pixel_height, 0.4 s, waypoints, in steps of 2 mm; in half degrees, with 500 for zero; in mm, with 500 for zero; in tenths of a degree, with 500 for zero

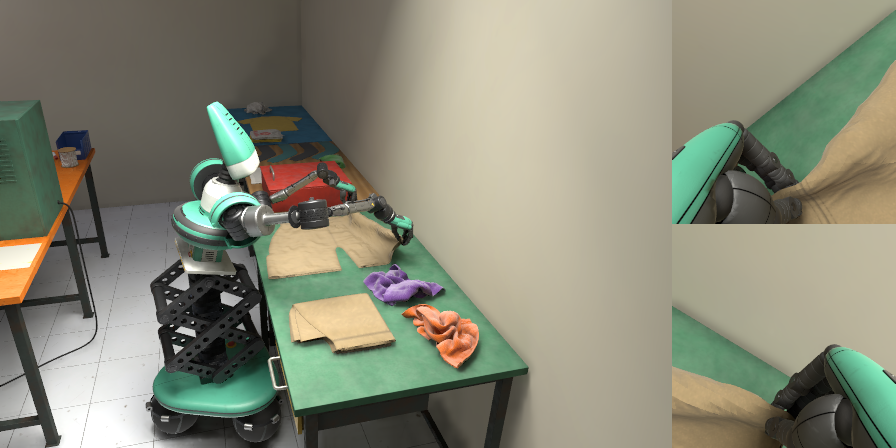R 272 949 1846, 10 99 13, 96 -13 23, 0, tips 17 37 125, 21 52 126, 3 49 125, -12 47 121, -27 49 109. L 75 979 2233, 11 99 3, -96 12 -24, 1, tips 14 -34 125, 21 -50 126, 6 -51 127, -12 -47 122, -27 -49 109. Base. Camera 1841, 0 43 90, 100 -1 0

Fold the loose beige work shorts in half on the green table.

R394232461499500500500t503537481i499479490m502488494r500500500l500500500 L347203438501500496499t506461481i497522490m499513493l500500500 B500500500
